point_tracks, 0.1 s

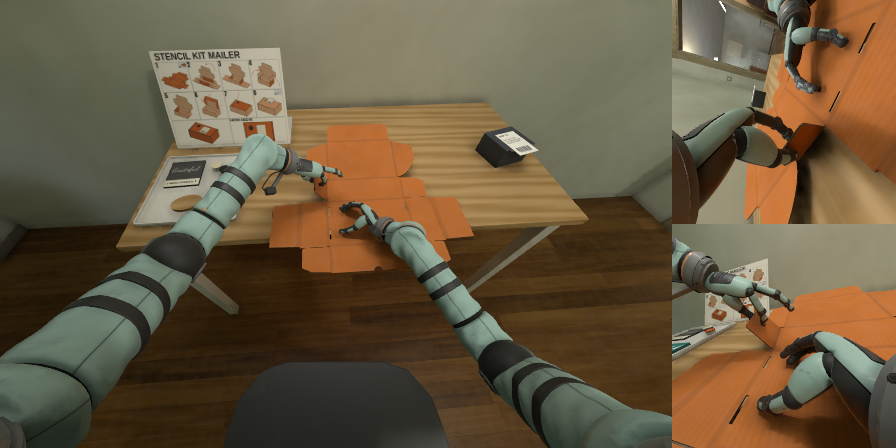R 21 -13 674, -85 22 49, 6 -87 50, 60, tips 13 3 104, 18 75 106, 3 75 105. L -53 -129 700, 13 17 98, -99 7 12, 31, tips 14 -34 105, 23 -45 102, 3 -109 100. Base. Head 0 46. Camera 1337, 0 -58 -81
0: (381.6, 208.0, 0.615)
1: (341.5, 230.8, 0.654)
2: (342.8, 206.9, 0.693)
3: (0.013, 0.003, 0.104)
4: (0.018, 0.075, 0.106)
5: (0.003, 0.075, 0.105)
10: (307.0, 163.1, 0.583)
11: (308.8, 180.6, 0.703)
12: (325.5, 179.1, 0.697)
13: (0.014, -0.034, 0.105)
14: (0.023, -0.045, 0.102)
15: (0.003, -0.109, 0.100)
base: (0.000, 0.000, 0.000)
head: (-0.001, 0.803)

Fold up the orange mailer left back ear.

0: (381.2, 209.8, 0.624)
1: (342.0, 233.5, 0.661)
2: (343.1, 208.9, 0.704)
3: (0.003, 0.000, 0.103)
4: (0.018, 0.076, 0.106)
5: (-0.004, 0.076, 0.106)
10: (314.8, 164.0, 0.569)
11: (315.3, 181.9, 0.688)
12: (326.9, 181.2, 0.686)
13: (0.012, -0.054, 0.096)
14: (0.017, -0.033, 0.095)
